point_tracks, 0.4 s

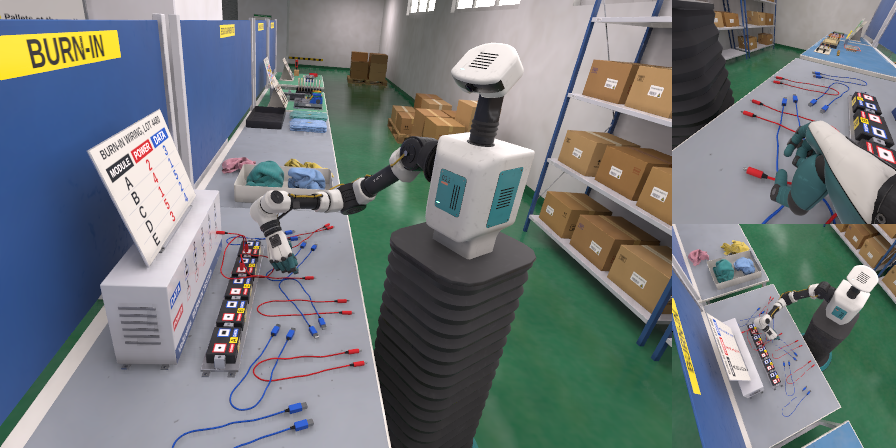R -126 147 1308, 41 78 48, 15 46 -88, 10, tips 18 29 106, 18 65 108, 6 43 74, -10 40 66, -21 39 59. Base. Camera 1619, 8 -89 -44
0: (278.3, 240.4, 1.251)
1: (295.6, 266.0, 1.322)
2: (296.2, 271.2, 1.295)
3: (0.018, 0.029, 0.106)
4: (0.018, 0.065, 0.108)
5: (0.006, 0.043, 0.074)
6: (-0.010, 0.040, 0.066)
7: (-0.021, 0.039, 0.059)
base: (0.000, 0.000, 0.000)

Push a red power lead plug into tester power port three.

0: (278.2, 244.2, 1.266)
1: (297.3, 268.3, 1.336)
2: (298.1, 273.4, 1.309)
5: (0.007, 0.043, 0.074)
